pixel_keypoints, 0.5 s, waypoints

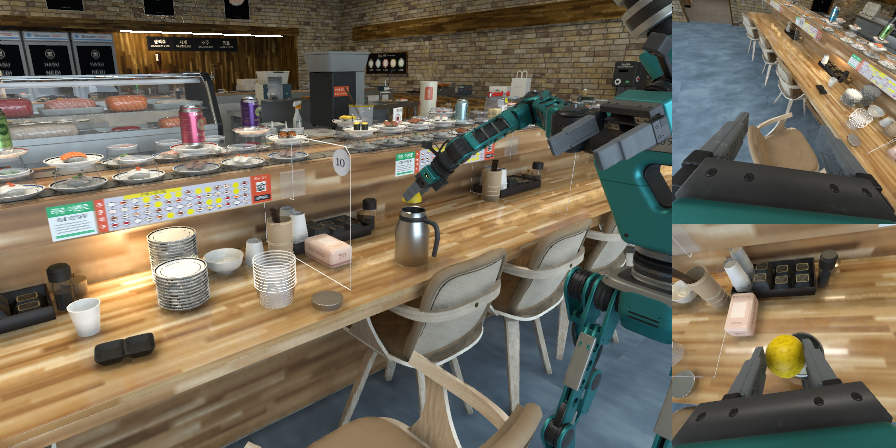R 239 -92 1432, -50 54 68, 69 -23 68, 51. L 342 -104 650, -87 49 4, -14 -32 94, 94. Camera 1325, -1 -95 -32

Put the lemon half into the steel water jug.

R602423521572460524583455518 L817324500
